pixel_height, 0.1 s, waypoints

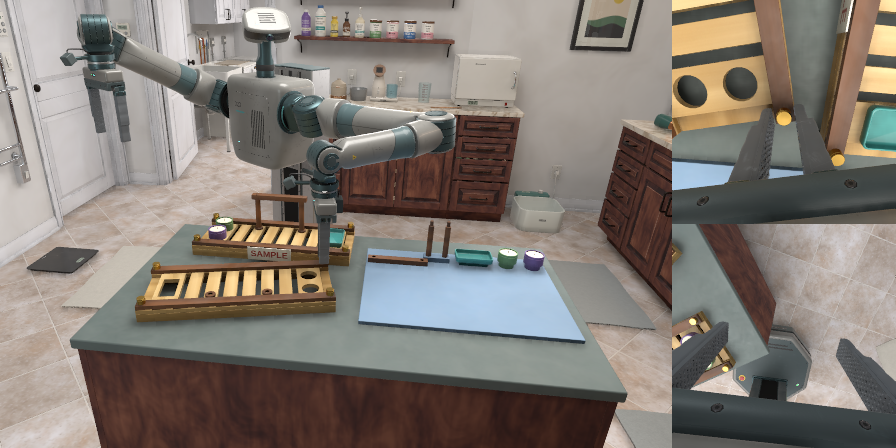R -596 318 1300, 0 100 0, -75 0 66, 128. L -20 576 1101, 0 100 0, -12 0 99, 25. Base. Camera 636, 1 40 91, 100 -2 0

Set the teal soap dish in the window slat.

R112132318500500500500 L323247081500499500500 B500500500
